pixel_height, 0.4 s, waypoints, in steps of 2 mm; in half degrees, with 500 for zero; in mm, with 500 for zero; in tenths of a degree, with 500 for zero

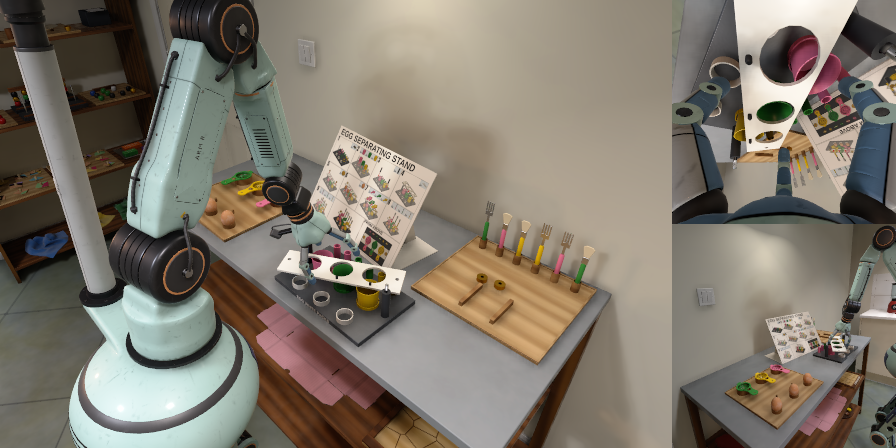R -36 672 860, 35 92 15, 54 -33 77, 129, tips 0 -72 146, 63 36 146, -63 36 147. Base. Camera 1596, -1 55 83, 100 2 0

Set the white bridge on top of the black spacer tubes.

R330252468492502507513t500494500i506504500m494503500 B500500500
